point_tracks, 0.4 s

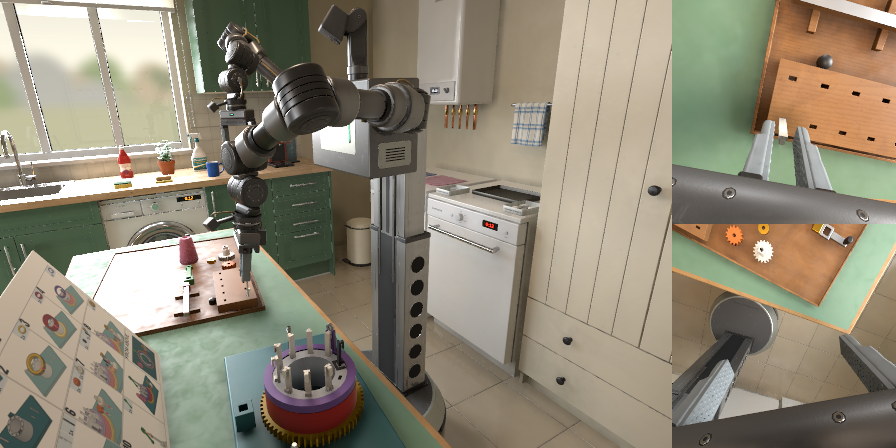R -317 -255 1278, 4 95 30, -87 -12 48, 110. L -222 122 938, -9 96 26, -35 -27 90, 21. Base. Camera 482, -4 -95 -31
0: (235.6, 109.0, 1.241)
1: (254.8, 147.0, 1.246)
2: (225.6, 146.1, 1.309)
10: (245.6, 225.7, 0.907)
11: (243.0, 269.6, 0.956)
12: (245.2, 276.1, 0.920)
base: (0.000, 0.000, 0.000)

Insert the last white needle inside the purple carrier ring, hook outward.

10: (246.3, 230.1, 0.911)
11: (244.1, 275.2, 0.951)
12: (245.2, 278.5, 0.933)
